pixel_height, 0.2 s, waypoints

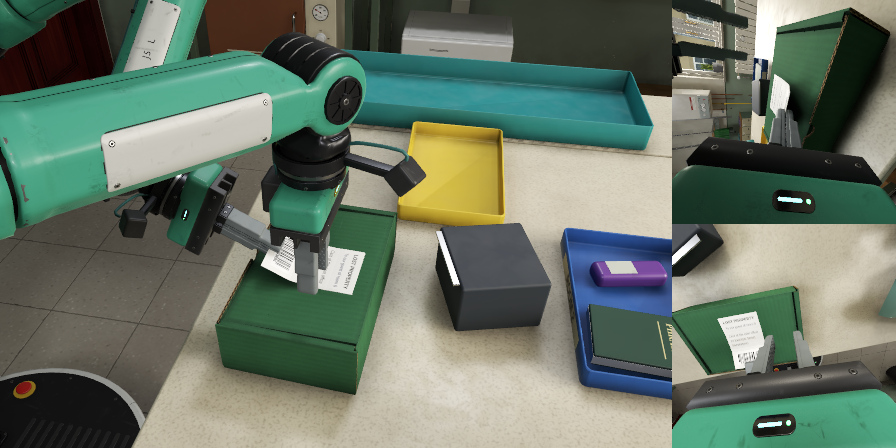R -25 437 468, -2 100 -1, -25 -1 -97, 28. L -80 489 569, 88 42 -24, -41 91 10, 0. Camera 586, 0 63 78, 100 0 0

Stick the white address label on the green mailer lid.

R351234133500500499500 L271246093500500500501
